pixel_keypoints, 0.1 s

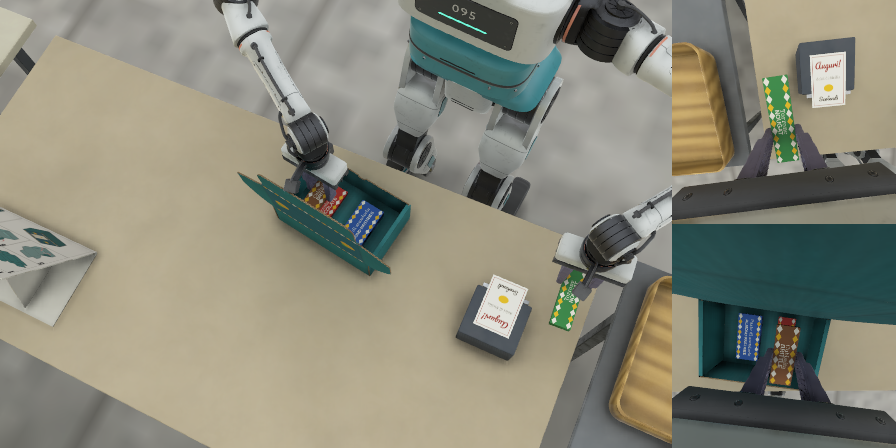R -31 -75 1498, 8 34 94, -82 -51 25, 39. L 467 112 1357, 8 35 93, -92 -34 20, 39. Base. Camera 2275, -7 -35 -94

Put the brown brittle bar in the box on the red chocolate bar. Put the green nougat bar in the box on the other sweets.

R481419517496462517477444515 L752557500723576499748590500
